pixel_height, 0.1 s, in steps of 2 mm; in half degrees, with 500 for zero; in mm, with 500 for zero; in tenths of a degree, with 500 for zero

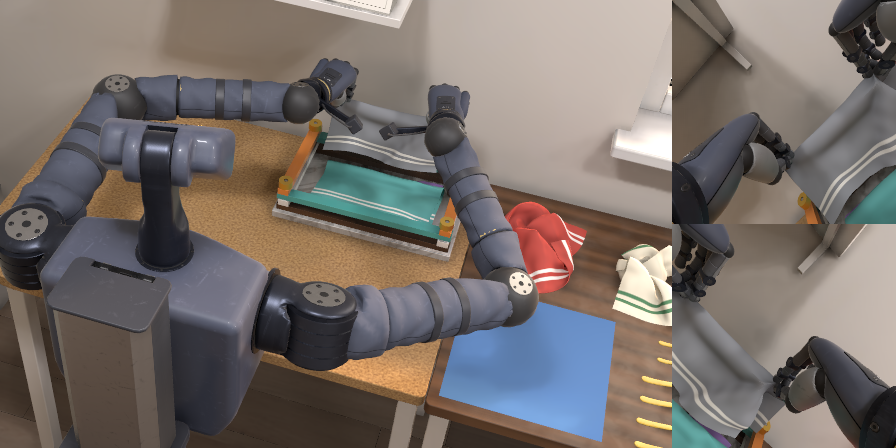R 292 1156 1534, 16 82 55, 2 -56 83, 0, tips 15 33 123, 21 45 124, 5 43 124, -13 47 122, -28 49 110. L 111 1157 1584, 16 82 55, -46 55 -70, 0, tips 14 -40 122, 21 -46 124, 2 -46 125, -13 -47 122, -28 -49 110. Base. Camera 2144, 5 69 72, 100 -8 0

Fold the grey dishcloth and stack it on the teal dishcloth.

R437118494498500501500t504527488i497484492m500494496r500500500l500500500 L344096494499500501500t505476488i498517492m503508495r500500500l500500500 B500500500
